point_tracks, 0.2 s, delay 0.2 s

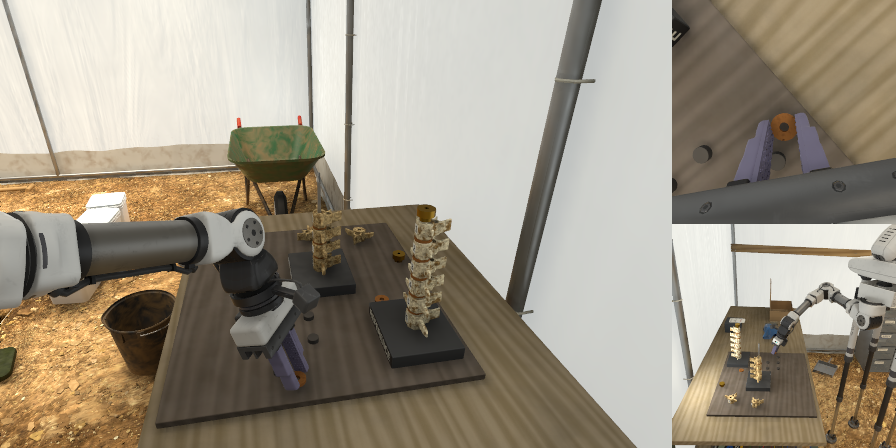R -59 214 603, 33 89 32, -32 42 -85, 24. Base. Camera 502, 0 -89 -45
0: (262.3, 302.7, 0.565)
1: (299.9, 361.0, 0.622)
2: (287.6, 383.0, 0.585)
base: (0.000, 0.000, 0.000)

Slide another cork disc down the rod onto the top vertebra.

0: (256.8, 238.5, 0.576)
1: (291.6, 303.6, 0.628)
2: (287.9, 312.0, 0.611)
